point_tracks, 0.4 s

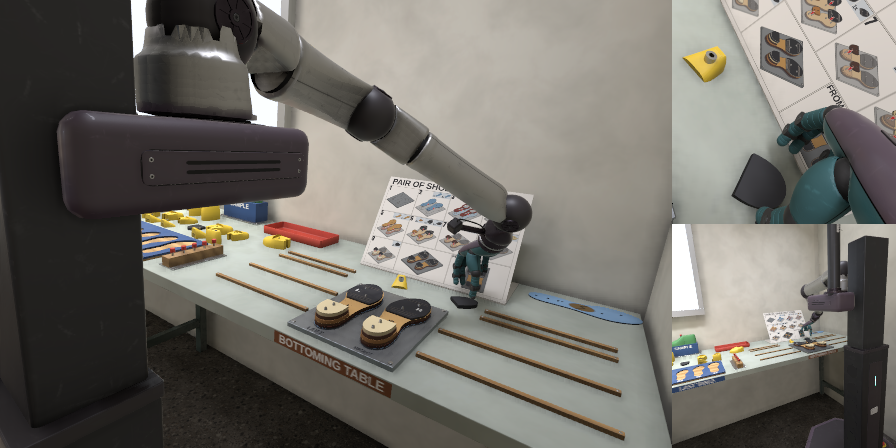R 316 151 915, -7 97 24, -6 -24 97, 64, tips 15 7 124, 24 87 126, 6 87 125, -10 40 66, -21 39 60. Base. Camera 378, 7 -97 -23
0: (472.6, 237.7, 0.886)
1: (472.1, 292.3, 0.874)
2: (458.3, 278.3, 0.956)
3: (0.015, 0.007, 0.124)
4: (0.024, 0.087, 0.126)
5: (0.006, 0.087, 0.125)
6: (-0.010, 0.040, 0.066)
7: (-0.021, 0.039, 0.060)
base: (0.000, 0.000, 0.000)

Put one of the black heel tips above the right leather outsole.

0: (468.6, 250.0, 0.892)
1: (468.4, 304.4, 0.880)
2: (454.6, 289.5, 0.961)
4: (0.024, 0.086, 0.126)
5: (0.006, 0.086, 0.125)
